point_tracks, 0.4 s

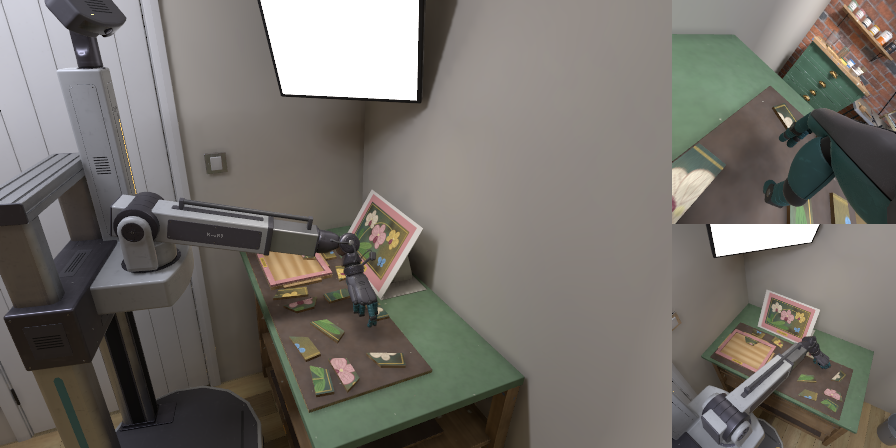R 95 287 1255, 0 90 43, 42 39 -82, 59, tips 14 10 122, 24 85 123, 6 85 123, -8 31 78, -18 32 70. Base. Camera 868, 0 -91 -42
0: (366.6, 282.5, 1.204)
1: (359.4, 307.4, 1.288)
2: (371.5, 322.1, 1.223)
3: (0.014, 0.010, 0.122)
4: (0.024, 0.085, 0.123)
5: (0.006, 0.085, 0.123)
6: (-0.008, 0.031, 0.078)
7: (-0.018, 0.032, 0.070)
base: (0.000, 0.000, 0.000)

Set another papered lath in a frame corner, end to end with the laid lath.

0: (387.0, 303.4, 1.111)
1: (382.0, 328.2, 1.198)
2: (387.4, 346.8, 1.127)
3: (0.015, 0.011, 0.122)
6: (-0.009, 0.032, 0.077)
7: (-0.018, 0.032, 0.071)
